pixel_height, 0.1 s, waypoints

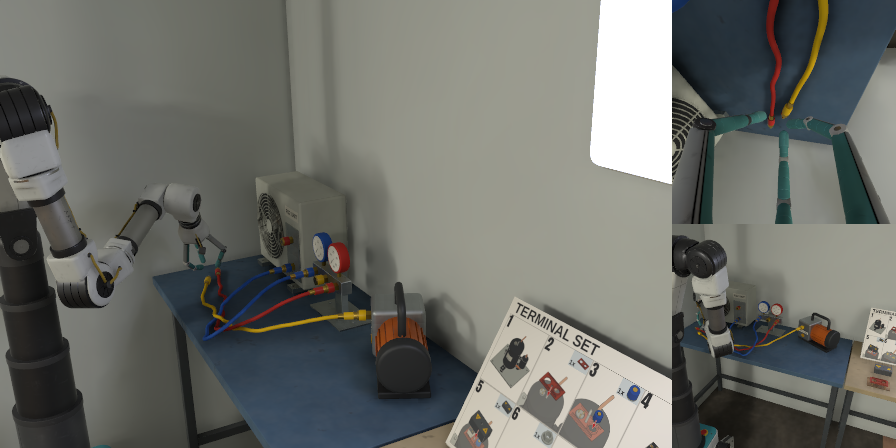R -408 736 1925, 0 82 58, -99 -7 9, 27, tips 0 -37 200, 9 6 199, -10 5 200. Base. Camera 815, -1 31 95, 100 4 0

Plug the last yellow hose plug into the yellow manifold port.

R200267059501498500499i500500500m500500500 B501500500
